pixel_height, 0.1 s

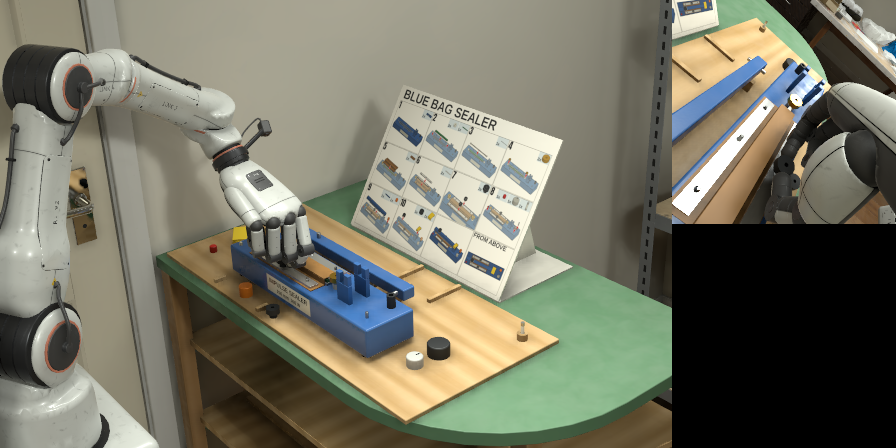R -142 880 1635, 2 100 -1, 71 -2 -71, 8, tips 23 45 154, 25 86 157, 9 63 99, -14 58 89, -31 58 80. Base. Camera 960, -2 44 90, 100 5 0

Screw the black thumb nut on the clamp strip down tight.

R281264080500500500506t501495500i500505500m500500500r500500499l500500500 B500500500
